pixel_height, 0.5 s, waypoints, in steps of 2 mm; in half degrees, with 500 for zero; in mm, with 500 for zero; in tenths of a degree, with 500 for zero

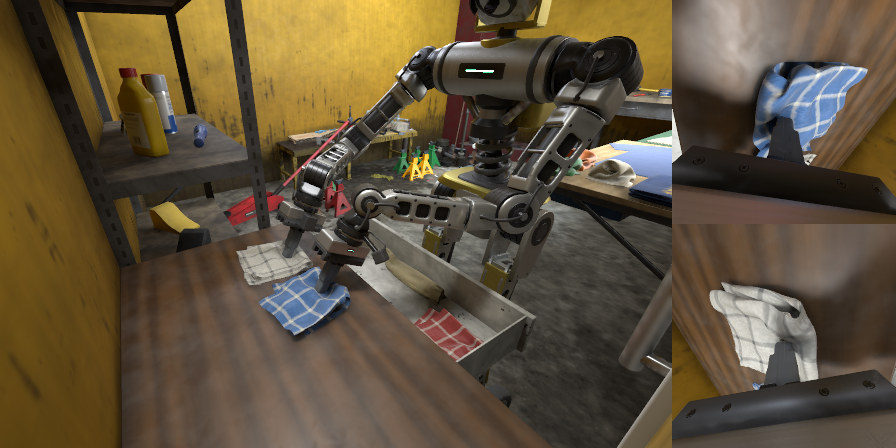R -129 432 678, -39 88 -28, 72 48 50, 0. L -39 432 542, -46 87 -18, -72 -49 -49, 0. Base. Camera 1269, -1 46 89, 100 2 0

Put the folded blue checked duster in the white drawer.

R289252416503500496500 L324288415502500495500 B500500500
